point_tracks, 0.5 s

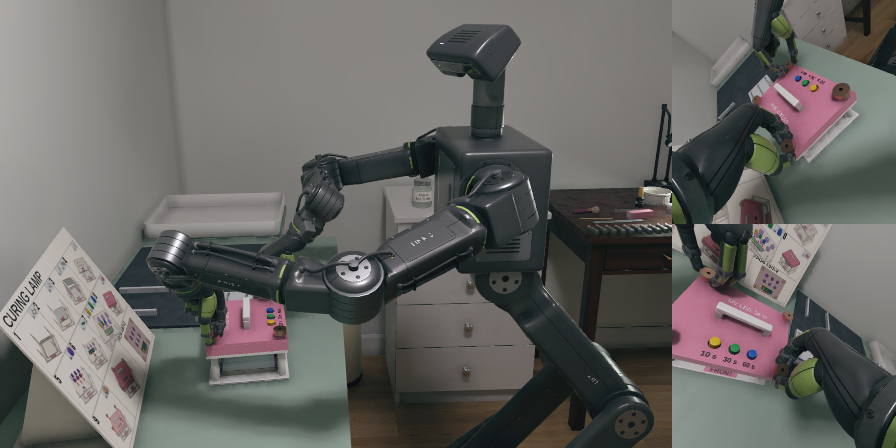R -125 144 1353, 2 95 30, -99 -2 12, 16, tips 15 31 124, 23 61 125, 6 64 125, -10 43 56, -22 42 51. L -227 201 1186, 3 95 32, -12 32 -94, 18, tips 15 -29 124, 24 -62 125, 6 -62 125, -10 -43 56, -22 -42 51. Base. Camera 661, -2 -95 -31
0: (272.6, 237.6, 1.317)
1: (283.9, 292.2, 1.351)
2: (266.9, 291.7, 1.355)
3: (0.015, 0.031, 0.124)
4: (0.023, 0.061, 0.125)
5: (0.006, 0.064, 0.125)
6: (-0.010, 0.043, 0.056)
7: (-0.022, 0.042, 0.051)
10: (205.3, 272.2, 1.148)
11: (208.0, 337.6, 1.169)
12: (214.2, 327.9, 1.204)
13: (0.015, -0.029, 0.124)
14: (0.024, -0.062, 0.125)
15: (0.006, -0.062, 0.125)
16: (-0.010, -0.043, 0.056)
17: (-0.022, -0.042, 0.051)
base: (0.000, 0.000, 0.000)

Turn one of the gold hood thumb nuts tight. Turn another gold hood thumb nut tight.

0: (272.9, 237.3, 1.317)
1: (288.1, 290.7, 1.356)
2: (263.0, 292.2, 1.351)
3: (0.015, 0.023, 0.124)
4: (0.024, 0.070, 0.125)
5: (0.006, 0.071, 0.125)
6: (-0.010, 0.041, 0.060)
7: (-0.022, 0.041, 0.054)
10: (206.1, 271.5, 1.149)
11: (210.2, 339.1, 1.161)
12: (212.5, 325.4, 1.212)
13: (0.015, -0.021, 0.124)
14: (0.024, -0.071, 0.125)
15: (0.006, -0.070, 0.125)
16: (-0.010, -0.041, 0.060)
17: (-0.022, -0.041, 0.053)
